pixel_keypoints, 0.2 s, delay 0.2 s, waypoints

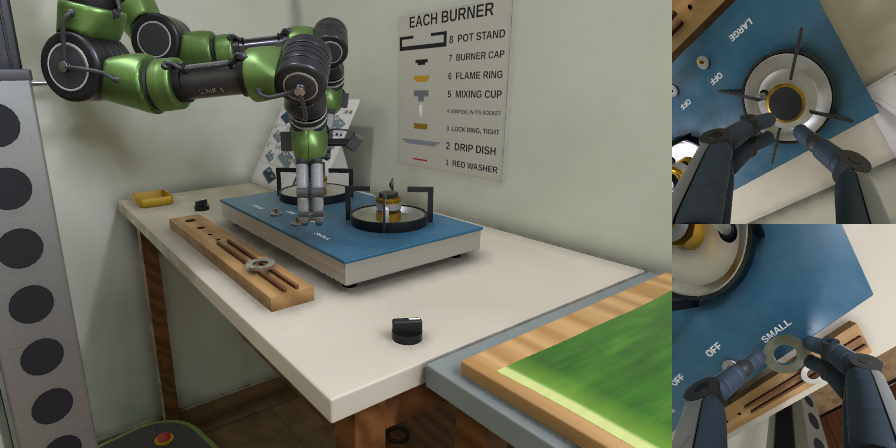R -39 -21 842, 3 97 26, 0 26 -97, 40, tips 0 -28 145, 12 28 147, -12 29 147. L -28 -161 1131, -11 98 19, 12 -18 98, 19, tips 0 19 146, 12 -18 147, -12 -17 146. Base. Camera 1131, -3 -96 -27

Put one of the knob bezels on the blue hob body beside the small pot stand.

R461370584457466569470473597t500509498i500493499m500494498 L462309524464388529472389530t500500500i500500500m500500500 B500500500
